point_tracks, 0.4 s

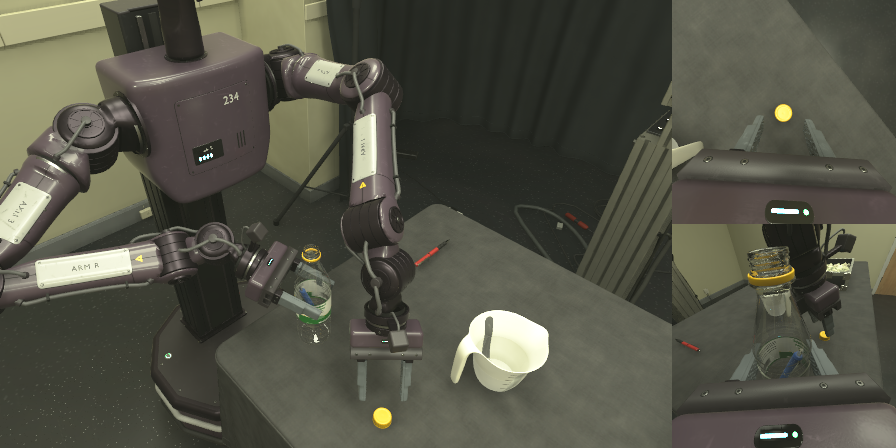R -27 131 825, 89 45 -1, -31 59 -74, 61. L 77 273 762, -1 96 29, -100 -1 0, 56. Camera 743, 1 -78 -62
0: (259.1, 266.0, 0.827)
1: (327.0, 281.0, 0.855)
2: (311.5, 313.8, 0.795)
10: (384.9, 324.5, 0.727)
11: (358.6, 390.0, 0.762)
12: (405.3, 390.5, 0.762)

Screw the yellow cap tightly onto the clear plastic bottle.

0: (259.4, 265.8, 0.827)
1: (326.8, 281.6, 0.854)
2: (312.1, 312.7, 0.796)
10: (384.9, 328.5, 0.728)
11: (359.9, 393.7, 0.763)
12: (404.0, 394.2, 0.763)
